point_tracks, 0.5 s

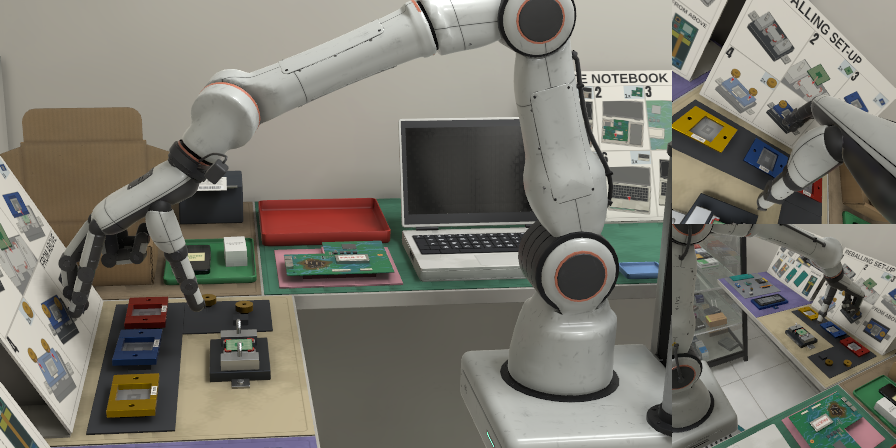R -271 103 1511, -1 95 31, -100 1 -6, 136, tips 21 -15 175, 33 145 178, 9 141 178, -14 57 94, -30 56 84. Base. Camera 648, 1 -95 -31
0: (129.5, 214.3, 1.475)
1: (192.2, 298.1, 1.516)
2: (75.3, 300.3, 1.506)
3: (0.021, -0.015, 0.175)
4: (0.033, 0.145, 0.178)
5: (0.009, 0.141, 0.178)
6: (-0.014, 0.057, 0.094)
7: (-0.030, 0.056, 0.084)
base: (0.000, 0.000, 0.000)

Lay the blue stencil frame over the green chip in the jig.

0: (129.7, 217.0, 1.476)
1: (183.8, 300.8, 1.517)
2: (84.3, 302.7, 1.508)
3: (0.021, 0.003, 0.177)
4: (0.034, 0.135, 0.178)
5: (0.009, 0.134, 0.178)
6: (-0.014, 0.058, 0.093)
